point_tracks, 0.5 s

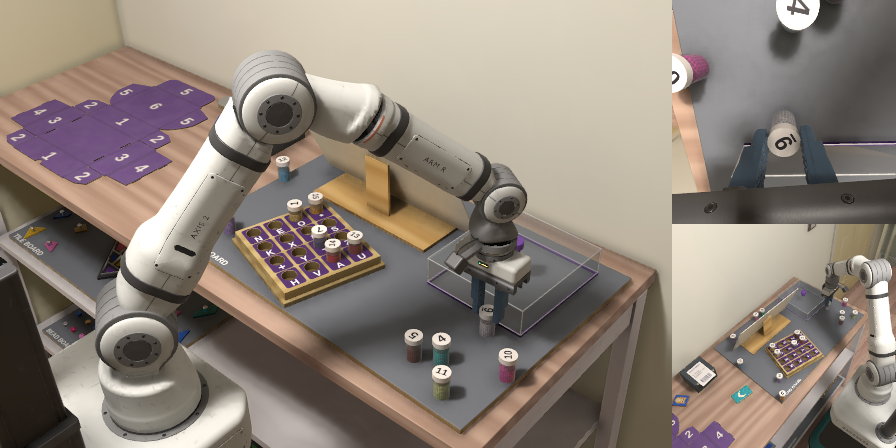R 245 137 1391, 4 81 58, -74 -37 57, 28. Base. Camera 996, -5 -81 -58
0: (492.0, 249.0, 1.321)
1: (500.1, 314.9, 1.378)
2: (475.0, 302.3, 1.405)
base: (0.000, 0.000, 0.000)

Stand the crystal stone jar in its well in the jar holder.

0: (476.3, 230.2, 1.316)
1: (484.2, 296.4, 1.374)
2: (461.8, 285.4, 1.398)
